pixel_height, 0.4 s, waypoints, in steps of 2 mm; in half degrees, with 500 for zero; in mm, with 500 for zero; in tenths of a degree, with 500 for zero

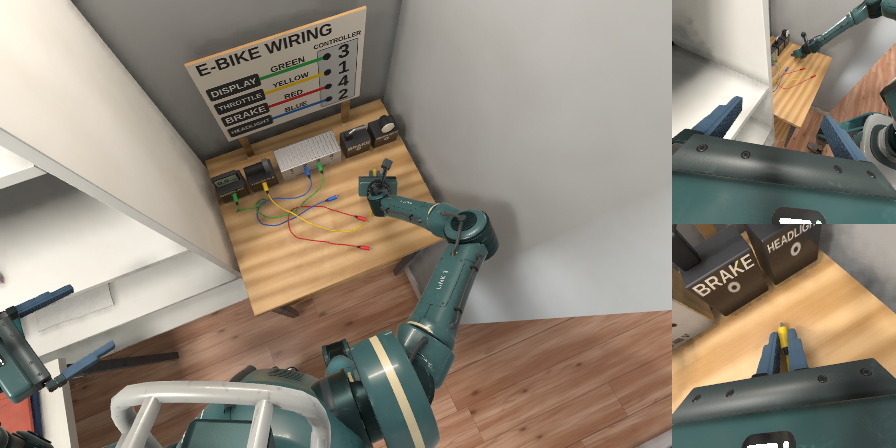R 113 1000 484, 1 68 73, 100 -1 -1, 12. L -423 584 21, 57 56 60, 66 13 -74, 110. Base. Camera 1836, -1 95 30, 100 1 0

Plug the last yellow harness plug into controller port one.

R374172424500499500488 L084319626 B500500500
